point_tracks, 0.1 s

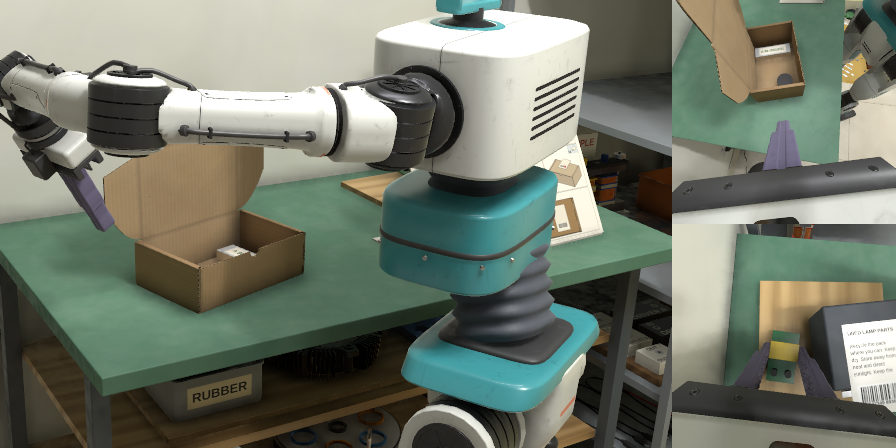R 192 -130 2313, 25 84 48, 44 34 -83, 50. L -341 -6 1525, 30 70 65, 74 26 -62, 0. Base. Camera 707, 4 -94 -35
0: (410.4, 115.9, 2.256)
1: (413.9, 159.7, 2.342)
2: (430.0, 168.9, 2.284)
10: (63.1, 158.2, 1.447)
11: (105.8, 220.6, 1.519)
12: (97.4, 217.1, 1.532)
base: (0.000, 0.000, 0.000)

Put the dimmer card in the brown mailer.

0: (411.2, 104.1, 2.247)
1: (415.3, 148.9, 2.331)
2: (430.3, 157.2, 2.277)
10: (63.2, 158.1, 1.447)
11: (105.8, 220.6, 1.519)
12: (97.5, 217.1, 1.531)
